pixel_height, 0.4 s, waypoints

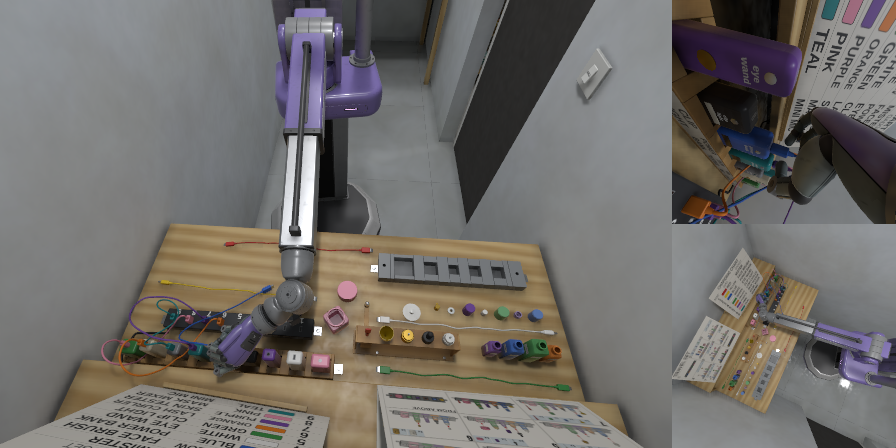R -290 768 173, -88 45 15, -19 -4 -98, 8, tips 16 27 104, 18 68 105, 7 33 75, -8 29 69, -17 30 61. Base. Camera 891, -2 83 55, 100 2 0

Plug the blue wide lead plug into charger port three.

R214347125500500500501t501500500i500500500m499503510r500502509l500502510 B500500500
